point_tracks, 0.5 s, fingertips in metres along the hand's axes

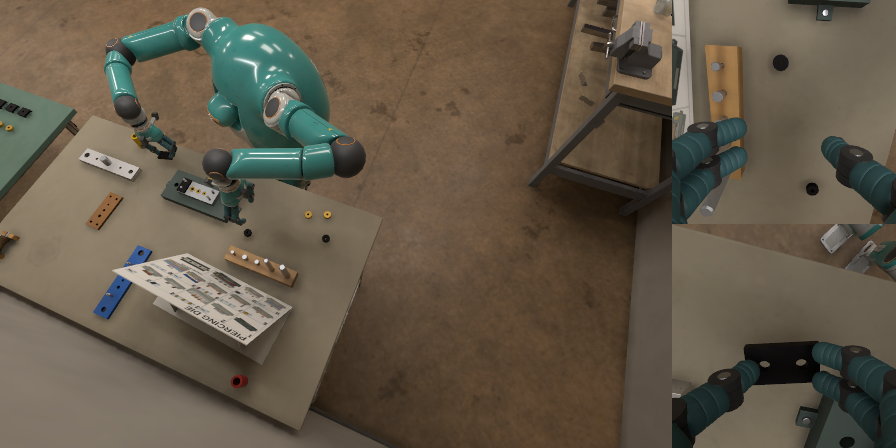R -644 -269 1295, 3 40 91, 99 9 -7, 37, tips 0 -26 145, 12 28 146, -12 28 146. L -270 -45 1024, 2 41 91, 38 -85 37, 52, tips 0 35 146, 12 -34 146, -12 -34 147. Base. Camera 1983, -2 -40 -92
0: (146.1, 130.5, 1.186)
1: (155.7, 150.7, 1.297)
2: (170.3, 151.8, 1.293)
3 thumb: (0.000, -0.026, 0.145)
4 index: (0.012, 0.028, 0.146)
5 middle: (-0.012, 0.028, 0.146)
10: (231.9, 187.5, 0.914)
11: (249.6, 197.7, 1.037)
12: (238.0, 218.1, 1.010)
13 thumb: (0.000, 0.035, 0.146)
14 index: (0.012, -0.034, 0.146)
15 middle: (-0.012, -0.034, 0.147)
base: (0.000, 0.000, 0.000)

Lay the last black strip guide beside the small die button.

0: (148.1, 140.5, 1.106)
1: (160.2, 164.5, 1.211)
2: (171.5, 159.2, 1.219)
3 thumb: (0.000, -0.003, 0.135)
4 index: (0.012, 0.009, 0.140)
5 middle: (-0.012, 0.009, 0.140)
10: (232.1, 187.8, 0.914)
11: (249.7, 198.0, 1.037)
12: (238.2, 218.3, 1.011)
